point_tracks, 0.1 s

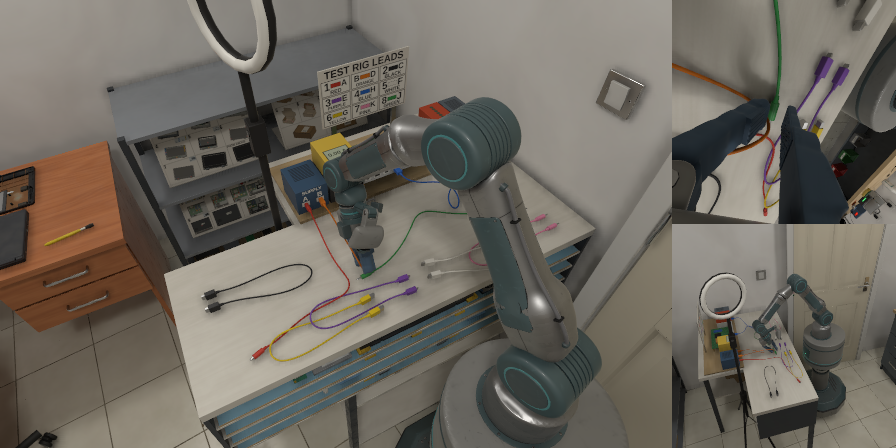R 78 104 1038, 24 89 40, 40 28 -87, 19. Base. Camera 873, -6 -68 -73
0: (356.2, 222.2, 0.990)
1: (363.1, 262.6, 1.055)
2: (370.6, 268.5, 1.021)
base: (0.000, 0.000, 0.000)

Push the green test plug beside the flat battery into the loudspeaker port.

0: (355.7, 225.8, 1.002)
1: (363.4, 266.2, 1.063)
2: (369.5, 271.0, 1.035)
